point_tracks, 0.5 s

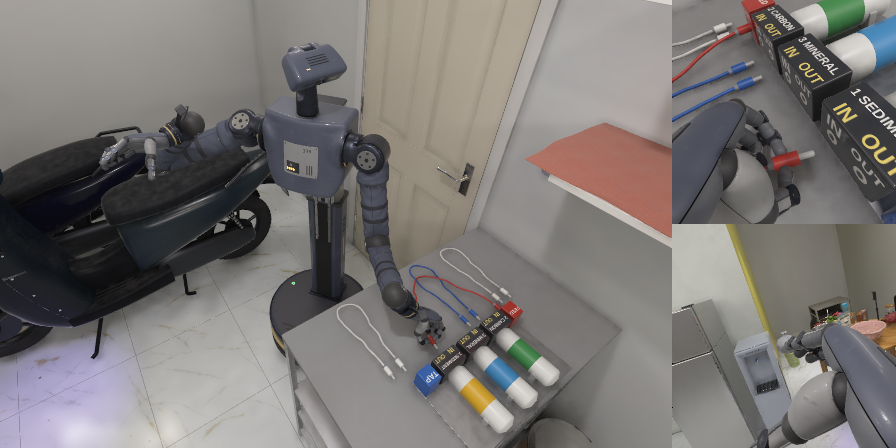R -543 -144 980, -16 92 -36, -93 -26 -25, 96, tips 15 -12 123, 21 106 124, 4 106 125, -13 107 122, -28 104 102. L 290 361 1143, 13 94 30, -88 25 -40, 3, tips 17 -33 106, 19 -59 108, 6 -45 63, -10 -42 57, -22 -42 51. Camera 1058, 1 -74 -67
0: (143.3, 130.2, 1.024)
1: (150.7, 174.7, 0.995)
2: (103.3, 161.4, 0.966)
3: (0.015, -0.012, 0.123)
4: (0.021, 0.106, 0.124)
5: (0.004, 0.106, 0.125)
6: (-0.013, 0.107, 0.122)
7: (-0.028, 0.104, 0.102)
10: (427.7, 306.7, 1.107)
11: (427.0, 342.7, 1.138)
12: (433.0, 339.8, 1.148)
13: (0.017, -0.033, 0.106)
14: (0.019, -0.059, 0.108)
15: (0.006, -0.045, 0.063)
16: (-0.010, -0.042, 0.057)
17: (-0.022, -0.042, 0.051)

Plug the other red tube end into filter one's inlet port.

0: (143.3, 130.2, 1.024)
1: (150.8, 174.7, 0.995)
2: (103.3, 161.4, 0.966)
10: (428.2, 310.7, 1.098)
11: (430.3, 346.0, 1.132)
12: (434.6, 342.6, 1.142)
13: (0.018, -0.037, 0.105)
14: (0.019, -0.054, 0.106)
17: (-0.022, -0.042, 0.052)
